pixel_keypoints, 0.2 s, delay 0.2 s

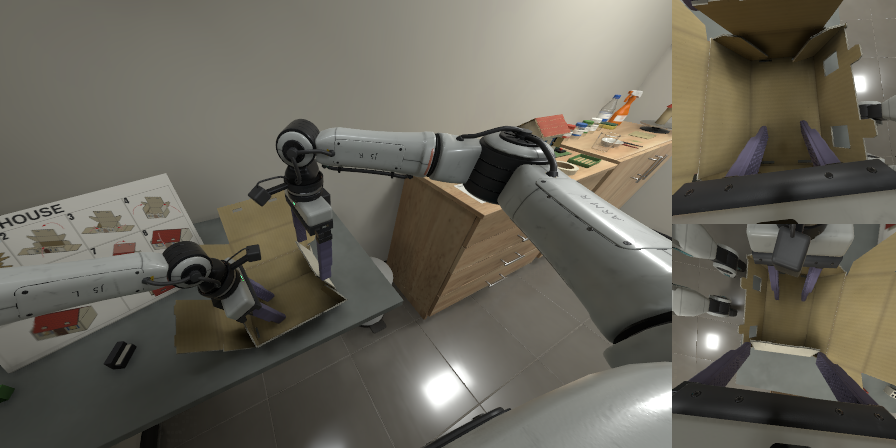R -55 70 523, 1 76 64, -49 -56 67, 121. L -157 208 564, 34 55 76, 57 52 -63, 60. Base. Camera 540, 0 -77 -64

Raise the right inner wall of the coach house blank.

R473474496492570490465510500 L407603512445646506431606514 B500500500
